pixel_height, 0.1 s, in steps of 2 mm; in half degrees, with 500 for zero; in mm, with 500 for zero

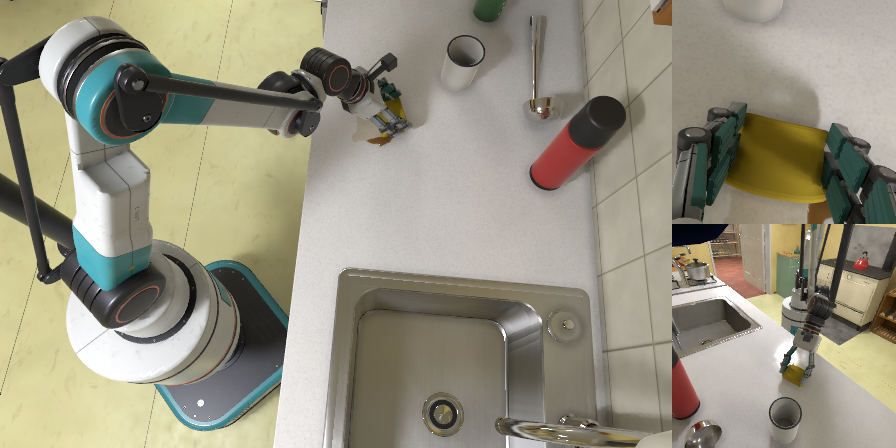R 127 984 591, 59 80 15, 25 0 -97, 72. Camera 1897, 0 95 32, 100 0 0

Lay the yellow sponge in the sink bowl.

R398119456500500499499
